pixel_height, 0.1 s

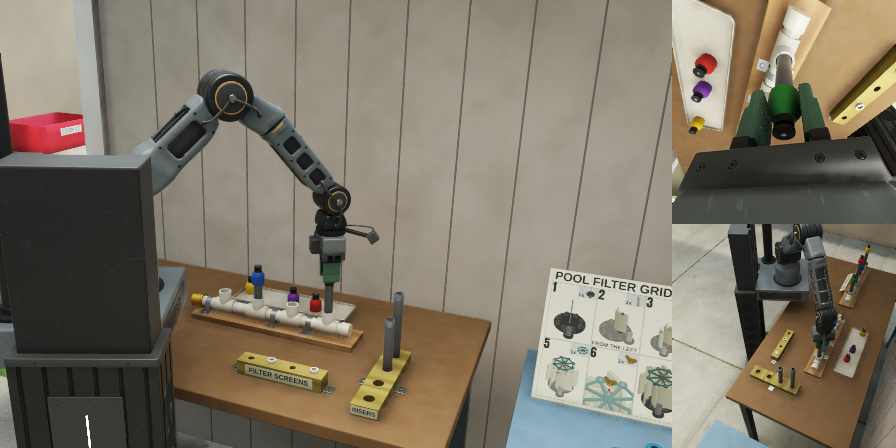R 2 601 1438, 0 100 0, 20 0 -98, 31. Base. Camera 774, 1 31 95, 100 -3 0

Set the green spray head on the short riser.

R329274170500500500496 B500500500
